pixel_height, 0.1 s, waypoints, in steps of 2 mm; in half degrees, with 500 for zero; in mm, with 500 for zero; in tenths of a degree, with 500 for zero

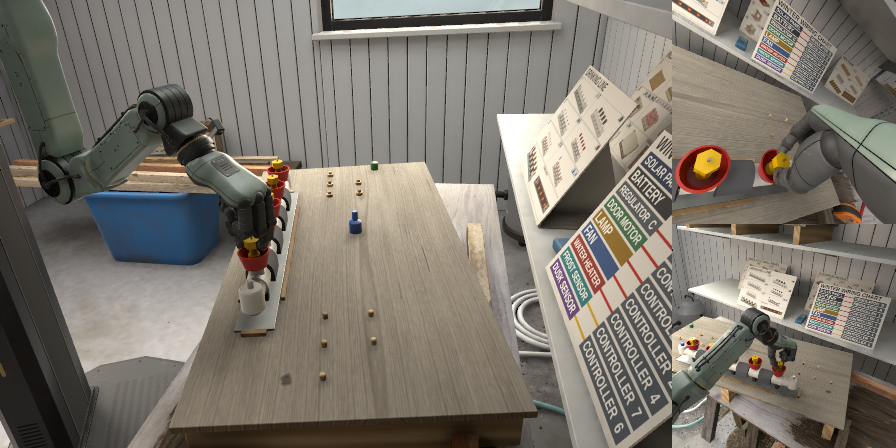R -175 412 795, 1 100 0, 86 -1 -51, 9, tips 15 36 149, 25 75 151, 8 54 83, -14 50 75. Base. Camera 1264, -3 44 90, 100 7 0

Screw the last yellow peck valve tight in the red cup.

R251239426500499500491t507505499i497496499m500500500r500499500 B500500500
